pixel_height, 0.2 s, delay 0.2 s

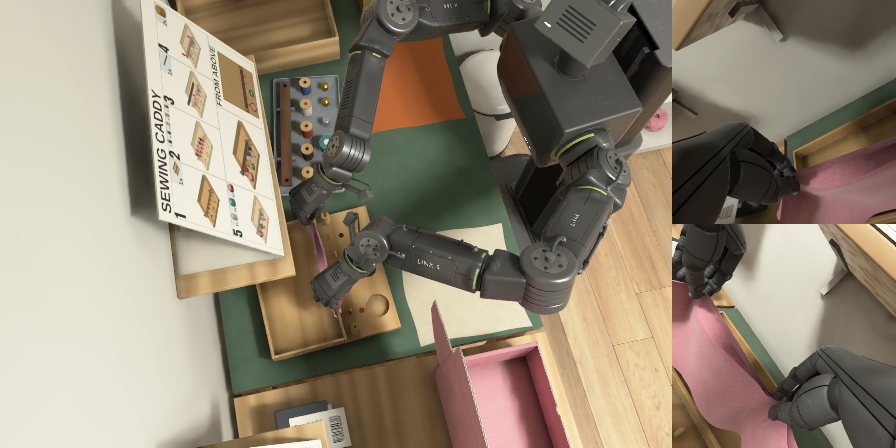R -113 1284 505, -7 100 -4, -84 -8 -53, 0, tips 12 34 105, 17 45 105, 2 43 107, -10 39 102, -23 40 92. L -75 1284 348, -7 100 -4, 85 8 53, 0, tips 14 -35 105, 17 -47 105, 4 -43 106, -11 -38 103, -23 -40 91. Base. Camera 1458, -4 93 36, 100 4 0

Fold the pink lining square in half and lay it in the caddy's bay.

R305224151499494502500t501515494i500495498m502493497r500500500l500500500 L323296151499494502500t500486495i499506497m500504497r500500500l500500500 B500500500
